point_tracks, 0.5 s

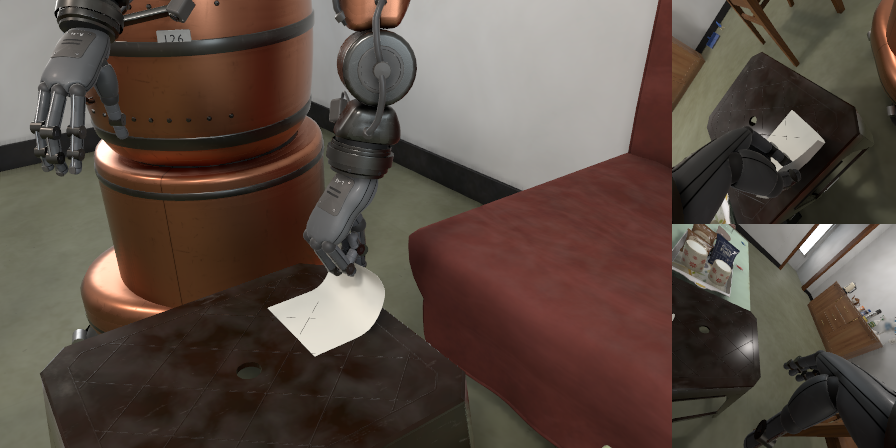R -247 -80 636, 3 89 46, -20 46 -86, 81, tips 13 -10 103, 18 89 104, 3 90 105, -11 90 102. L 19 45 674, 36 71 61, 74 -62 28, 0, tips 13 -32 104, 14 -45 105, 5 -37 58, -8 -35 51. Camera 847, -3 -89 -46
0: (69.3, 25.0, 0.581)
1: (120.9, 129.2, 0.680)
2: (68.0, 163.4, 0.593)
3: (0.013, -0.010, 0.103)
4: (0.018, 0.089, 0.104)
5: (0.003, 0.090, 0.105)
6: (-0.011, 0.090, 0.102)
10: (310.3, 182.1, 0.601)
11: (359.1, 258.1, 0.677)
12: (345.8, 269.7, 0.671)
13: (0.013, -0.032, 0.104)
14: (0.014, -0.045, 0.105)
15: (0.005, -0.037, 0.058)
16: (-0.008, -0.035, 0.051)

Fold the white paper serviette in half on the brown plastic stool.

0: (69.4, 24.9, 0.581)
1: (121.0, 129.2, 0.680)
2: (68.1, 163.3, 0.593)
10: (262.2, 215.1, 0.585)
11: (344.4, 257.3, 0.664)
12: (334.1, 272.9, 0.663)
13: (0.013, -0.036, 0.103)
14: (0.014, -0.042, 0.104)
